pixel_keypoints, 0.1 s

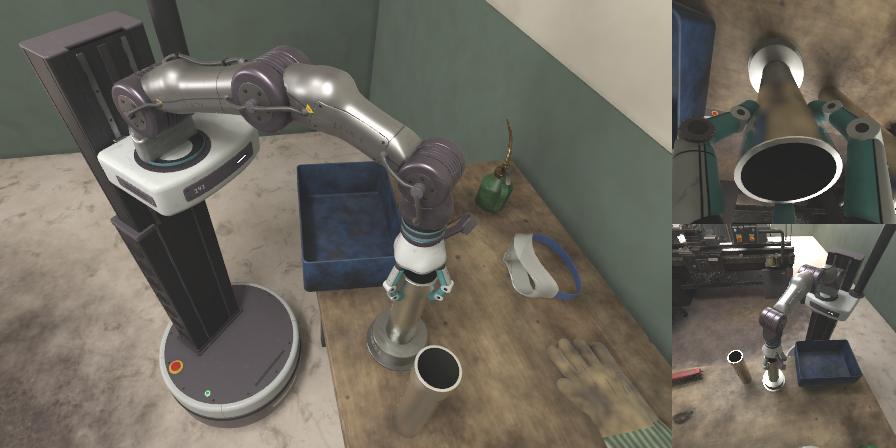R 125 100 618, 5 70 71, -3 71 -70, 45, tips 0 -30 122, 25 14 122, -24 14 122. Camera 724, 3 -67 -75

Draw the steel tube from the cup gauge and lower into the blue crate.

R589493457579558456583597470t500528488i466481477m534481477
